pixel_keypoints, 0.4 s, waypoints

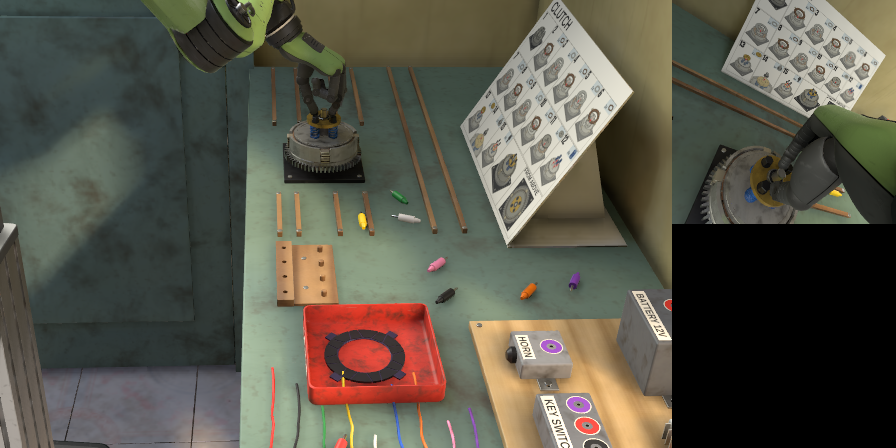R -22 -201 1658, 1 86 51, 98 9 -16, 8, tips 14 31 124, 15 63 125, 7 44 70, -10 41 62. Base. Camera 814, 3 -85 -53

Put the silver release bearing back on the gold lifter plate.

R486224499478322499496324499t502497501i500502500m500500500r500500499 B500500500
